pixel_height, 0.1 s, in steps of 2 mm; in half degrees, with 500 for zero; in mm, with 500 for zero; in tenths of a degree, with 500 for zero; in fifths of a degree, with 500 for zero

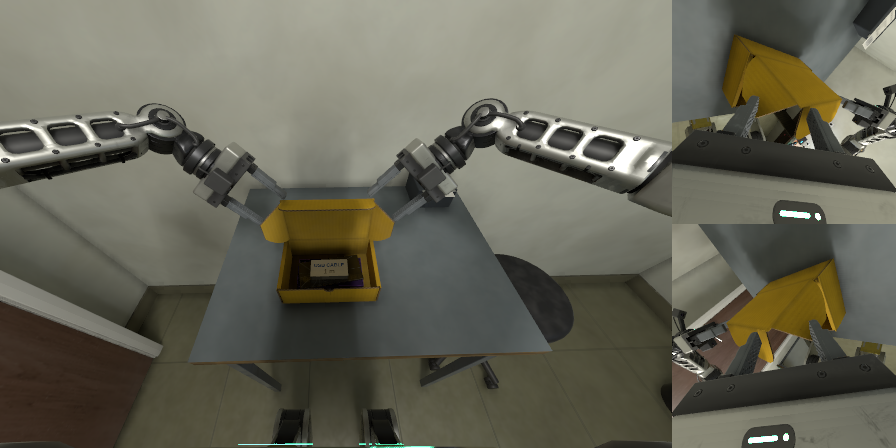R 102 312 339, -69 70 -16, 72 65 -26, 68. L -137 315 332, 70 70 -13, 70 -65 30, 68. Base. Head 0 48. Camera 1308, 0 74 67, 100 0 0

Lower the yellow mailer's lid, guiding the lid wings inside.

R382204497499501499500 L270206497499499501500 B500500500
